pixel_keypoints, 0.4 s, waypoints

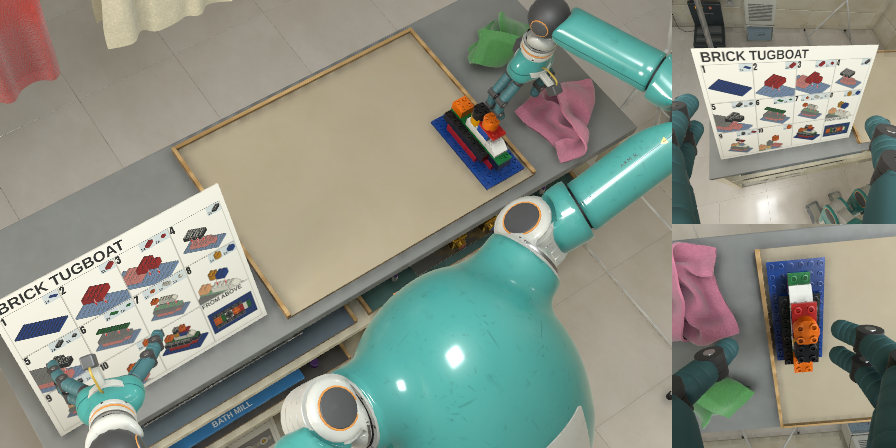R 342 -235 1896, -8 49 87, -85 43 -31, 73, tips 0 -46 146, 12 45 147, -12 45 147. L -322 186 1411, -25 -41 88, 94 -33 11, 126, tips 0 75 145, 12 -74 147, -12 -74 147. Base. Camera 1720, 5 -48 -87

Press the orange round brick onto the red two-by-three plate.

R715232478720278480678310480t500499500i500501500m500501500 L276768500321669500222724500 B500500500
